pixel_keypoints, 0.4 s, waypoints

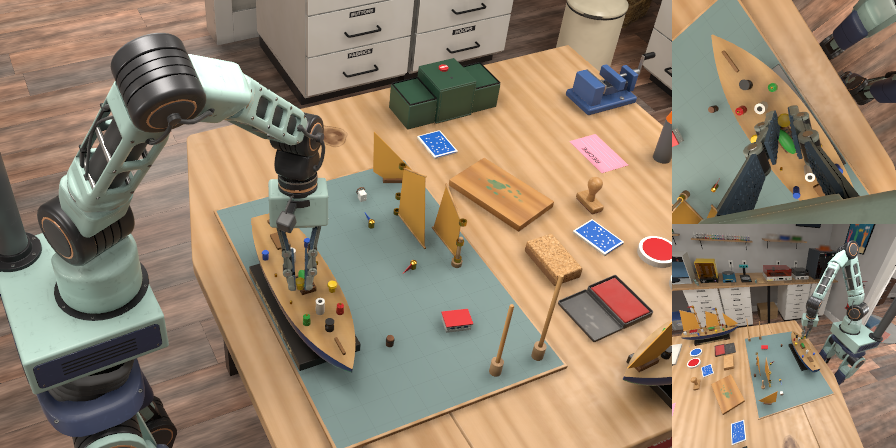R -62 92 1488, 0 83 55, -100 4 -6, 15. Base. Camera 1254, 3 -73 -69

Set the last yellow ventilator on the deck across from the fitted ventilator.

R453510515460594514449594515
